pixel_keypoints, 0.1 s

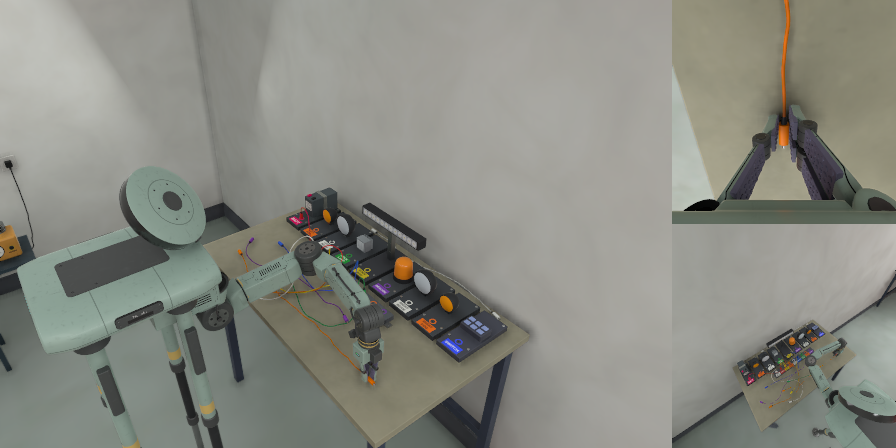R 100 478 1613, 1 84 54, 80 -34 50, 12. Base. Camera 1301, -1 -84 -55

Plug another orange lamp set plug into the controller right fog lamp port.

R532682498528725500533720497 B500500500
